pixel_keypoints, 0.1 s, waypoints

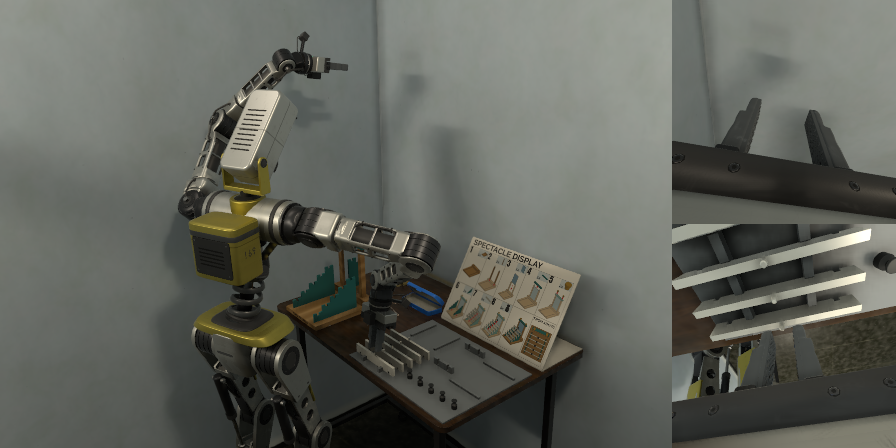R 117 363 1787, -9 97 24, 56 25 -79, 20. L 11 -519 1969, 83 -6 56, 55 25 -80, 48. Base. Camera 1018, -6 -94 -33

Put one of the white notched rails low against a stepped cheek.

R541630503534682504542690504 L471260500 B500500500
